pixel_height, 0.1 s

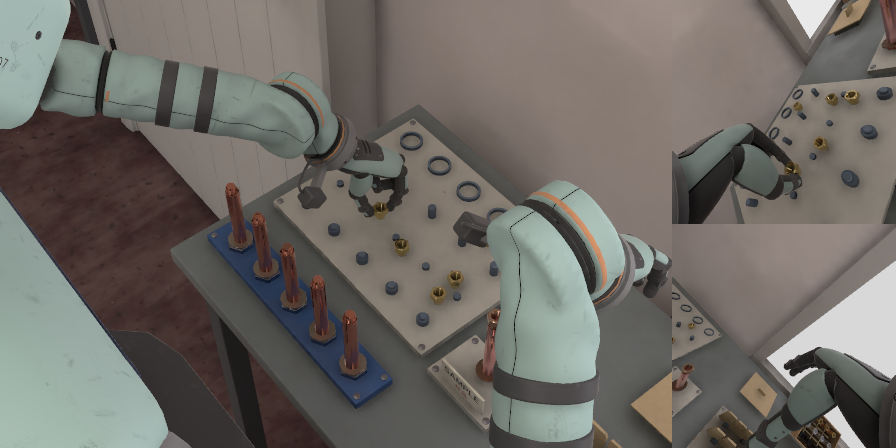R 190 730 488, 0 100 0, 80 0 61, 81, tips 13 -10 103, 18 89 104, 3 90 105. L 11 963 802, 0 100 0, -95 0 -30, 5, tips 13 -26 104, 13 -52 105, 5 -36 57. Base. Camera 998, -3 78 63, 100 4 0

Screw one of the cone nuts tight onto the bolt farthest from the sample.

R601310269500500500500t500500500 L364192065500485500495t501494499i501505499m500500500
